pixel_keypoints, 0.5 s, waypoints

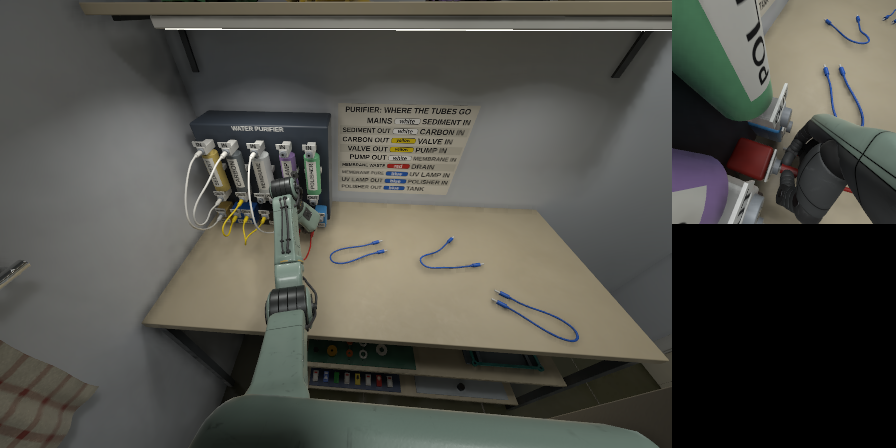R -141 -7 935, -42 25 87, 85 43 29, 0, tips 18 44 127, 24 69 132, 8 54 76, -14 51 67. Base. Head -86 43. Camera 690, 0 -73 -68

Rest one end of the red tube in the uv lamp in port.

R475485501463495500467498500t508525483i506472480m500500500r500500500 B500500501
